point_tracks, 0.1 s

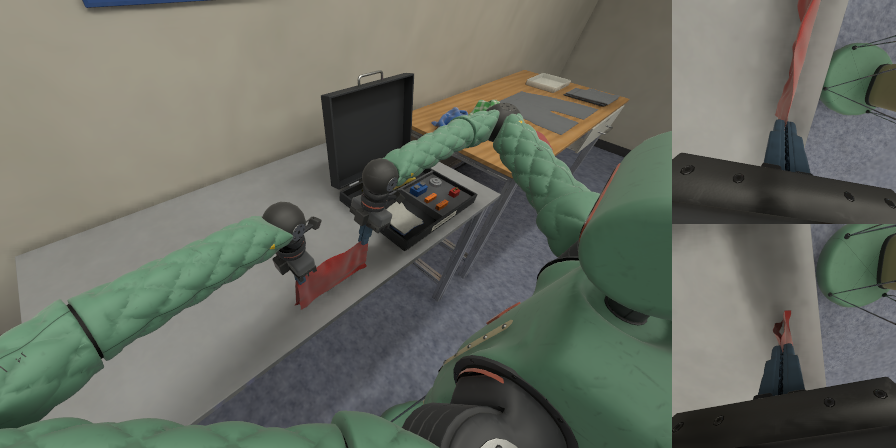R 80 44 866, -14 77 62, 64 55 -54, 2. L -91 137 758, 7 66 75, 64 55 -54, 2. Base. Camera 772, 4 -72 -69
0: (371.4, 204.7, 0.791)
1: (359.9, 236.2, 0.872)
2: (365.1, 240.5, 0.860)
10: (290.7, 248.7, 0.669)
11: (301.6, 279.7, 0.753)
12: (296.7, 274.2, 0.764)
base: (0.000, 0.000, 0.000)

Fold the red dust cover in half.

0: (366.6, 206.8, 0.811)
1: (357.3, 238.9, 0.888)
2: (362.0, 242.7, 0.876)
10: (287.3, 250.0, 0.689)
11: (299.7, 281.2, 0.769)
12: (295.3, 276.5, 0.781)
